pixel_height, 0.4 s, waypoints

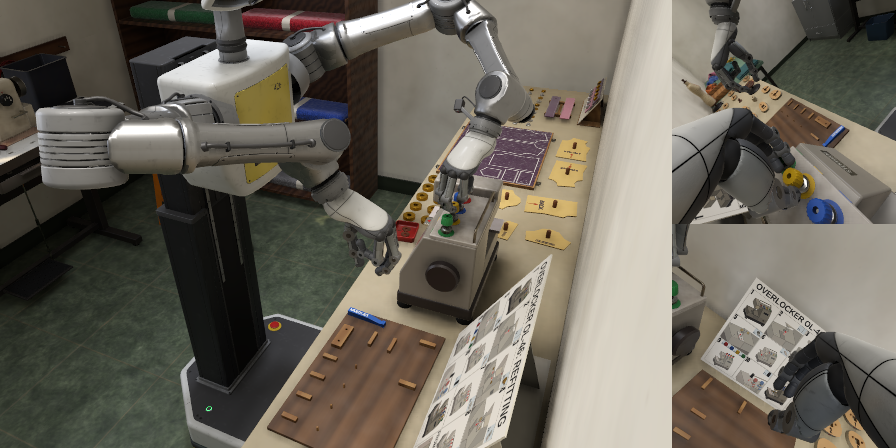R 36 603 783, 0 100 0, 90 0 -43, 24, tips 15 31 134, 25 71 135, 7 71 135, -11 43 71. L 225 618 1003, 0 100 1, 67 -1 74, 25, tips 15 -30 135, 26 -71 135, 7 -71 136, -11 -44 71. Base. Camera 894, -2 55 83, 100 4 0

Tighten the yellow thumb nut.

R369261291500500500501t500500500i500501500m500500500r500500499 L453201272498443500499t500500500i500500500m500500500r500500499 B500500500
